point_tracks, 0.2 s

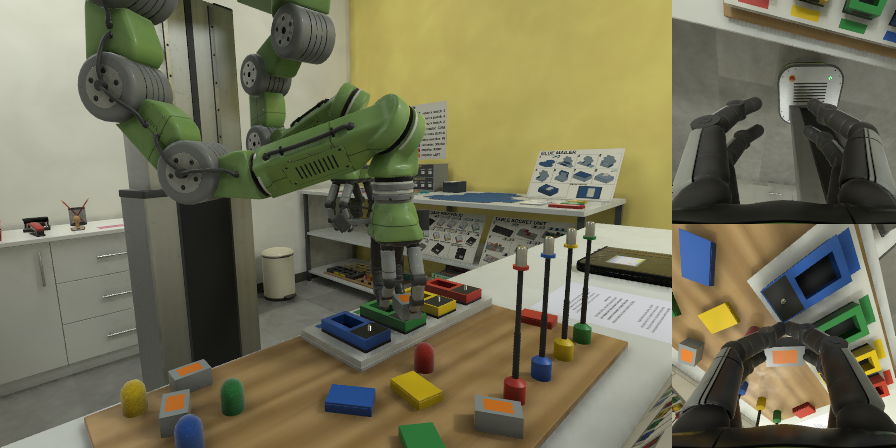R 89 114 591, 4 99 16, -15 -15 98, 0, tips 18 -4 146, 18 6 147, -18 30 146, -18 -29 146. L 37 -3 868, 3 99 17, -64 15 -75, 49, tips 18 33 147, 18 -32 147, -18 -32 147, -18 32 147. Base. Camera 1057, -3 -99 -17
0: (392.4, 219.7, 0.572)
1: (395.9, 300.2, 0.581)
2: (392.0, 295.7, 0.600)
3: (0.018, -0.004, 0.146)
4: (0.018, 0.006, 0.147)
5: (-0.018, 0.030, 0.146)
6: (-0.018, -0.029, 0.146)
10: (350.4, 167.1, 0.848)
11: (342.1, 223.8, 0.842)
12: (361.0, 219.3, 0.894)
13: (0.018, 0.033, 0.147)
14: (0.018, -0.032, 0.147)
15: (-0.018, -0.032, 0.147)
16: (-0.018, 0.032, 0.147)
base: (0.000, 0.000, 0.000)

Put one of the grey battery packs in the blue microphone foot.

0: (359.3, 219.3, 0.587)
1: (364.5, 297.3, 0.598)
2: (357.7, 293.4, 0.616)
3: (0.018, 0.014, 0.136)
4: (0.018, -0.021, 0.131)
5: (-0.018, 0.004, 0.138)
6: (-0.018, -0.003, 0.137)
10: (350.4, 167.1, 0.848)
11: (342.0, 223.8, 0.841)
12: (361.0, 219.2, 0.894)
